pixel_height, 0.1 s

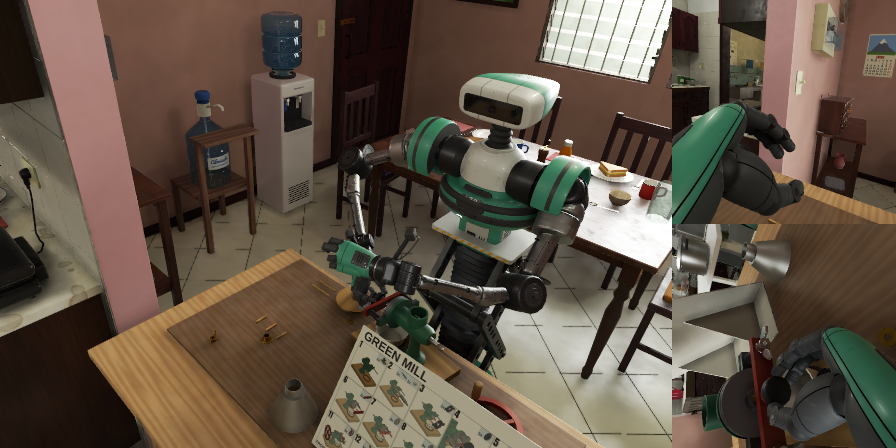R 154 887 1062, 58 -6 -81, -66 56 -51, 24, tips 13 26 124, 24 65 125, 6 65 125, -10 41 64, -21 39 58. L 31 703 1018, -38 52 77, 85 52 7, 30, tips 15 -24 125, 23 -69 126, 6 -70 126, -10 -40 66, -21 -39 60. Base. Camera 1026, 2 52 85, 100 -4 0

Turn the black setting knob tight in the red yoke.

R377296139534496453484t507537485i497482494m499483493r500500497l501500498 L337250323500500500499t500500500i500500500m500500500l500500500 B500500500
